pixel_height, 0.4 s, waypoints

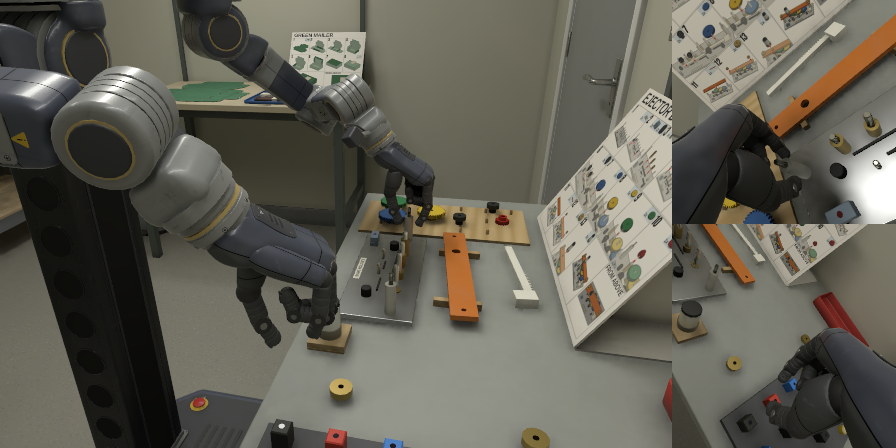R -47 288 389, 0 100 0, 96 0 28, 12, tips 15 28 124, 15 67 126, 6 43 74, -10 41 66, -21 39 59. L 125 373 830, 0 100 0, -97 0 24, 11, tips 15 -29 124, 15 -65 126, 7 -44 68, -10 -41 60, -22 -40 55. Base. Camera 426, -1 42 91, 100 2 0

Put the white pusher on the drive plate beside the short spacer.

R294328138501500500504t500495501i500504500m500500500r500500500l500500499 L408216055499499500499t500500500i500500500m499500506r500501506l501501503 B501501500
